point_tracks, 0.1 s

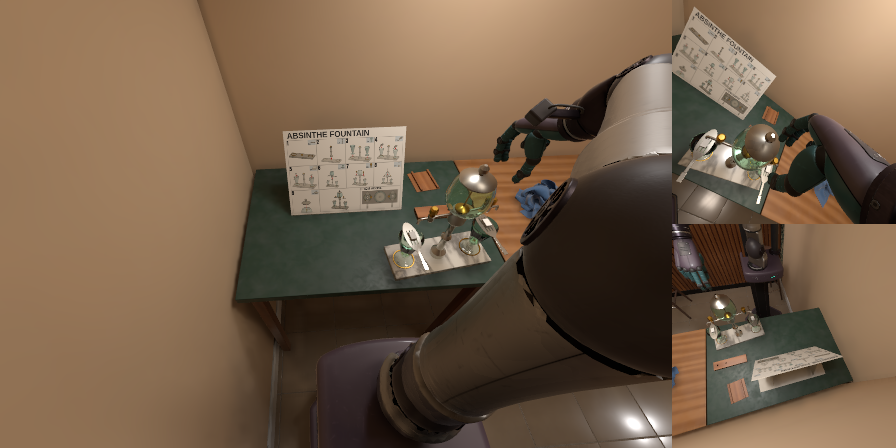R 357 -119 556, 1 62 78, -8 -78 62, 50, tips 15 14 124, 23 79 125, 7 80 125, -10 40 66, -21 39 59. Base. Camera 796, 0 -61 -79
0: (543.6, 109.7, 0.462)
1: (517.2, 176.6, 0.535)
2: (501.1, 154.5, 0.578)
3: (0.015, 0.014, 0.124)
4: (0.023, 0.079, 0.125)
5: (0.007, 0.080, 0.125)
6: (-0.010, 0.040, 0.066)
7: (-0.021, 0.039, 0.059)
base: (0.000, 0.000, 0.000)

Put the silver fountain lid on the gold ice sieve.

0: (578.5, 127.0, 0.427)
1: (545.1, 196.1, 0.499)
2: (525.7, 171.1, 0.542)
3: (0.015, 0.014, 0.125)
4: (0.024, 0.079, 0.125)
